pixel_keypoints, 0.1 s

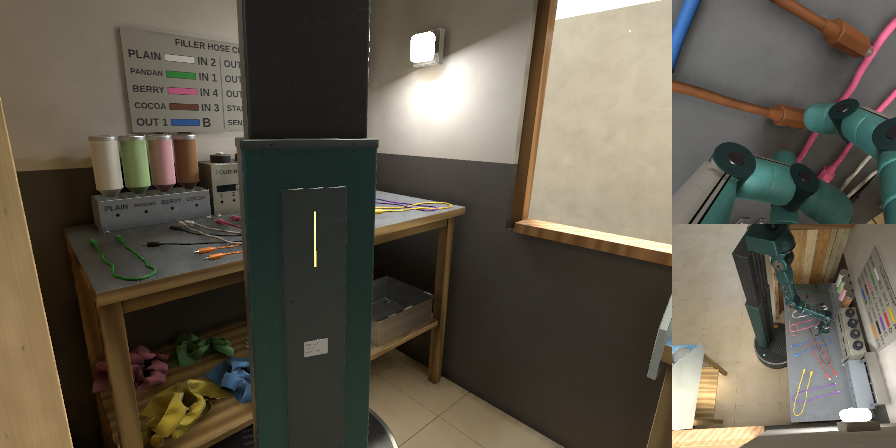R -220 -43 1208, -26 96 -10, -52 -23 -82, 35, tips 0 29 107, 21 12 152, -21 12 152. Base. Camera 298, 1 -97 -25

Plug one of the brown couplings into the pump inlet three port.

R440426500435482497425477504i500500500m500500500 B500500500
